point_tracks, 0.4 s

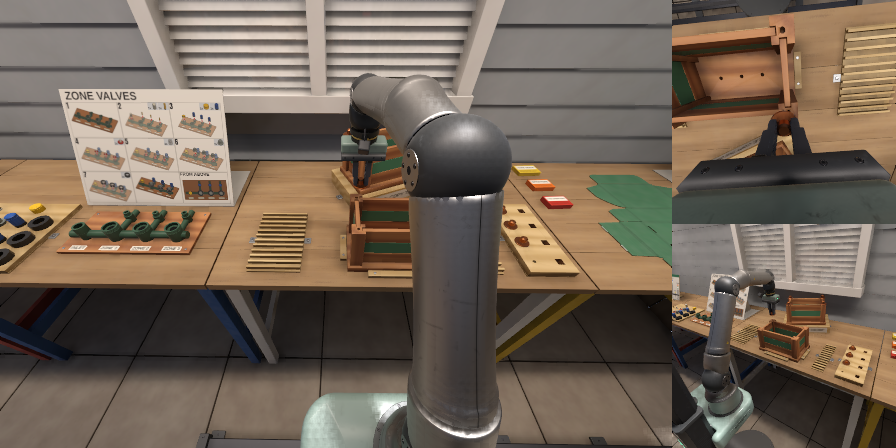R 69 -122 696, 0 71 71, -100 0 1, 19. Base. Camera 1446, 0 -71 -71
0: (363.0, 138.4, 0.611)
1: (366.7, 179.2, 0.696)
2: (352.9, 179.2, 0.696)
base: (0.000, 0.000, 0.000)

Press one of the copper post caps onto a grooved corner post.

0: (359.7, 144.1, 0.624)
1: (360.3, 183.5, 0.708)
2: (353.3, 183.5, 0.709)
